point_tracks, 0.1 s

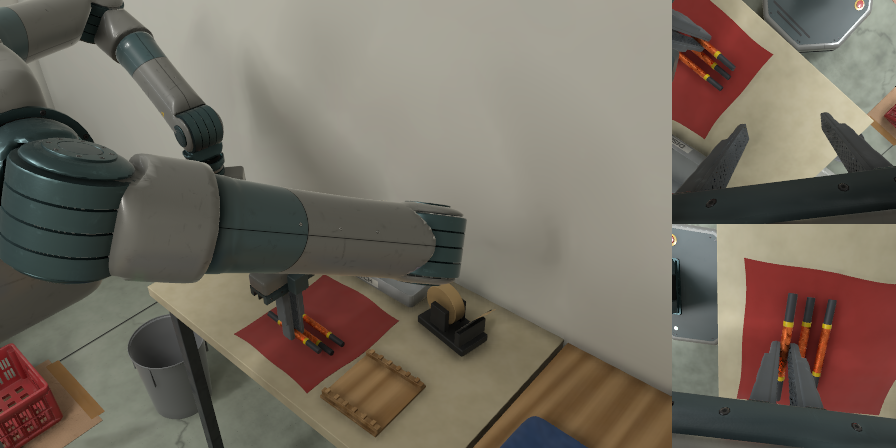R -82 202 1234, 6 81 58, 73 -43 53, 12. L -227 42 1287, 6 81 58, -100 9 -2, 99. Base. Camera 916, -6 -81 -58
0: (285.9, 280.5, 1.165)
1: (286.1, 332.5, 1.226)
2: (298.7, 323.8, 1.243)
10: (211.3, 193.5, 1.218)
11: (192.0, 246.5, 1.286)
12: (251.3, 241.2, 1.288)
base: (0.000, 0.000, 0.000)

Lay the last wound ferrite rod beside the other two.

0: (285.8, 282.0, 1.166)
1: (287.0, 333.0, 1.228)
2: (297.6, 325.5, 1.243)
10: (211.4, 193.6, 1.218)
11: (192.1, 246.5, 1.286)
12: (251.4, 241.2, 1.288)
